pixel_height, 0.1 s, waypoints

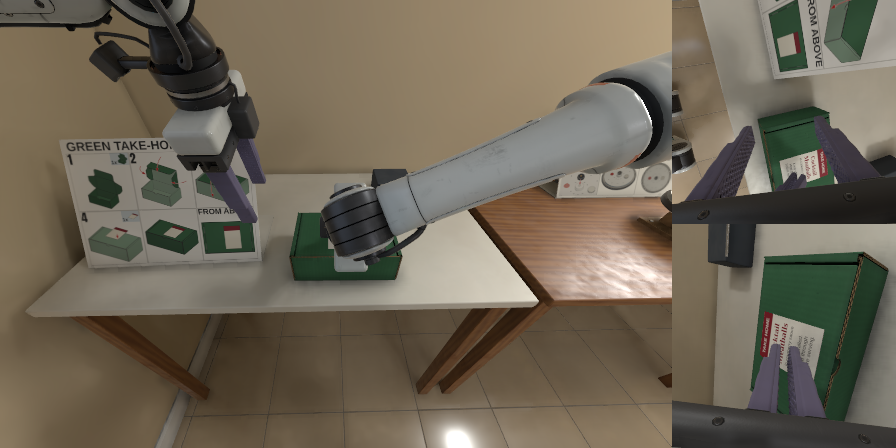R 20 322 363, -1 68 73, 1 73 -68, 10. L -141 209 323, 0 96 29, -1 -29 96, 75. Base. Head 3 40. Camera 442, 0 64 76, 100 0 0

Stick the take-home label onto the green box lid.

R344236099500500500500 L252195234 B500500500 E499500
